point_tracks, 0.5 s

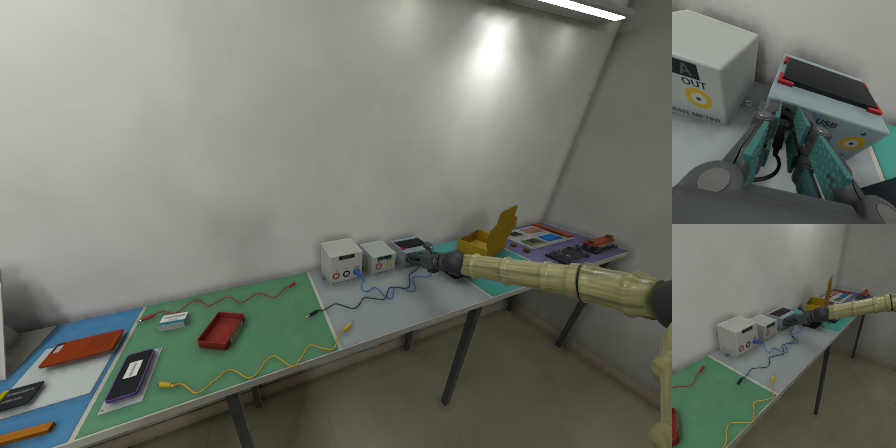R 361 158 1036, -33 7 94, 93 -15 33, 18. Camera 637, 0 -92 -40
0: (432.1, 259.5, 0.923)
1: (409.7, 258.1, 1.030)
2: (416.4, 256.4, 1.043)

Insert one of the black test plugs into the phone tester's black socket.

0: (433.2, 260.5, 0.916)
1: (410.7, 259.0, 1.024)
2: (417.5, 257.3, 1.036)
